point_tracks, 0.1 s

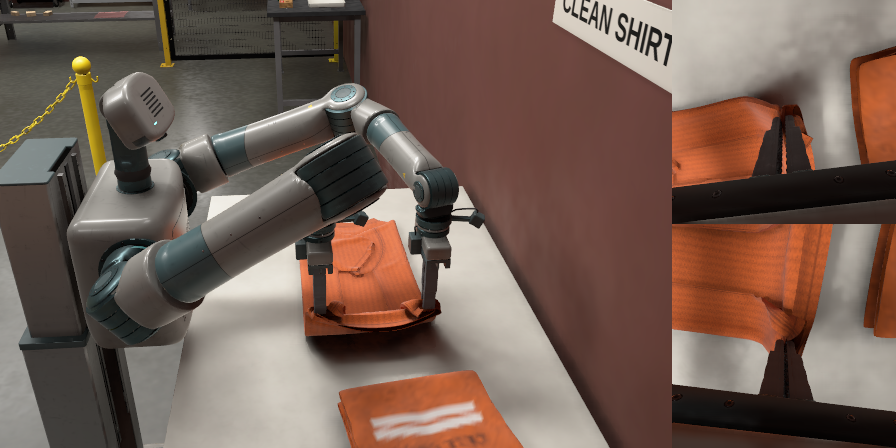R -33 168 1376, 1 88 48, 8 48 -88, 3. L 191 159 1393, 1 88 48, 8 48 -87, 6. Base. Camera 1733, -1 -88 -48
0: (317.7, 255.0, 1.319)
1: (318.6, 302.0, 1.386)
2: (319.3, 308.4, 1.366)
10: (430.5, 249.9, 1.335)
11: (428.3, 303.2, 1.382)
12: (425.8, 296.0, 1.404)
base: (0.000, 0.000, 0.000)

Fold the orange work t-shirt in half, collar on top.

0: (316.7, 233.9, 1.322)
1: (317.5, 281.8, 1.389)
2: (318.2, 287.7, 1.370)
10: (429.4, 228.9, 1.339)
11: (427.2, 282.9, 1.385)
12: (424.6, 275.6, 1.409)
